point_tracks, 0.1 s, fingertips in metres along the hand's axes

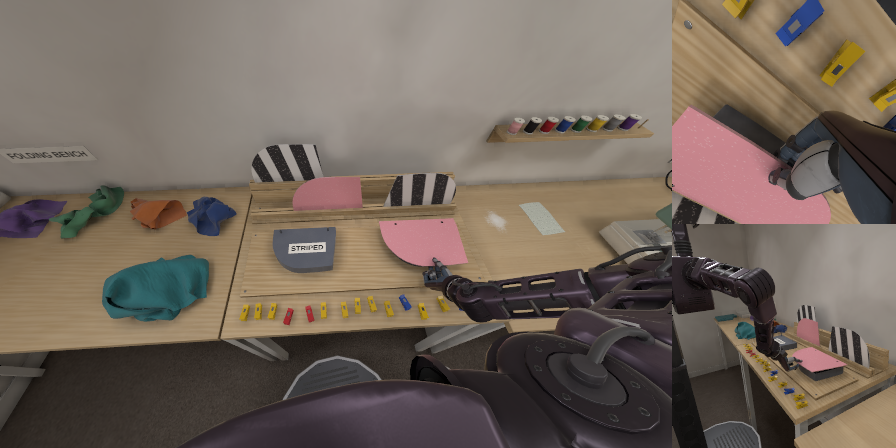R 294 115 672, -4 -69 72, -10 72 68, 0, tips 12 33 104, 20 42 105, 6 44 105, -9 36 47, -18 36 43. Base. Head -12 53. Camera 673, 0 -60 -80
0: (449.8, 298.9, 0.585)
1: (434.6, 259.5, 0.665)
2: (431.9, 263.5, 0.678)
3 thumb: (0.012, 0.033, 0.104)
4 index: (0.020, 0.042, 0.105)
5 middle: (0.006, 0.044, 0.105)
6 ring: (-0.009, 0.036, 0.047)
7 little: (-0.018, 0.036, 0.043)
base: (0.000, 0.000, 0.000)
head: (-0.208, 0.930)

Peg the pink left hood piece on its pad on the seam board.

0: (447.5, 300.8, 0.596)
1: (433.1, 261.4, 0.674)
2: (430.4, 265.2, 0.688)
3 thumb: (0.019, 0.067, 0.083)
4 index: (0.013, 0.020, 0.092)
5 middle: (0.003, 0.028, 0.095)
head: (-0.206, 0.930)
